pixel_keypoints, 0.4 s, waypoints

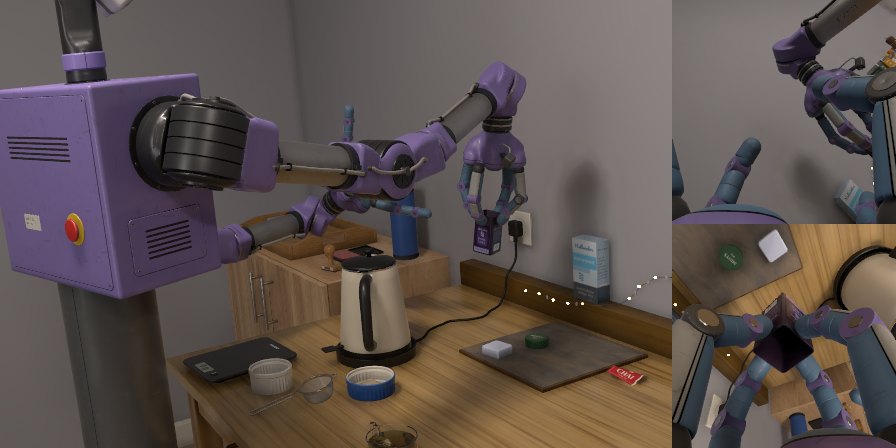R 324 -20 1761, -2 95 32, -75 -22 62, 39, tips 0 -29 178, 28 0 178, 0 30 178, -31 0 178. L 126 -147 1860, 65 -48 -58, -45 37 -81, 80, tips 0 49 179, 144 0 159, 0 -50 179, -146 0 157. Camera 686, -9 -97 -21

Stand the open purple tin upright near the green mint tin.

R680498481690585475673580474t500514493i479500489m500479489r522501489 L518440500544411499563389501t500500500i502500498m500500500r500500500
